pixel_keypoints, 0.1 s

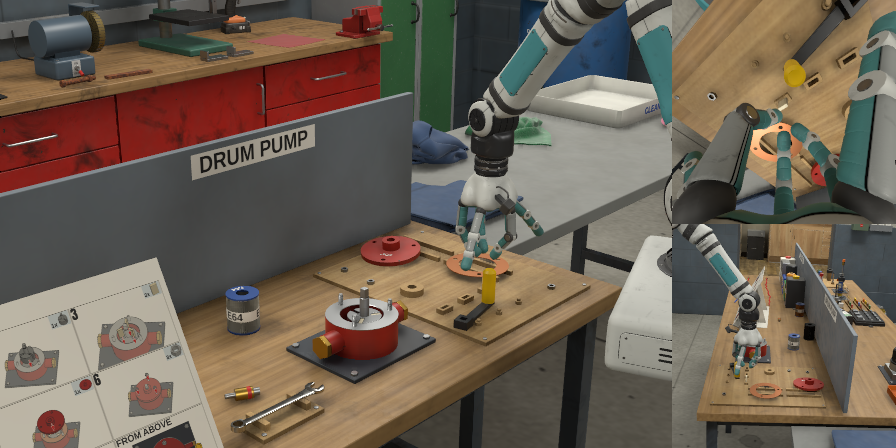R 278 47 1807, 0 94 35, -72 -24 65, 18, tips 0 -17 146, 112 -37 130, 10 14 146, -10 14 146, -113 -37 129. Base. Camera 1613, -1 -94 -35

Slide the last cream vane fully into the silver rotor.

R652462504657557504640549504t500501500i501499499m499499500r500500500l500500500 B500500500
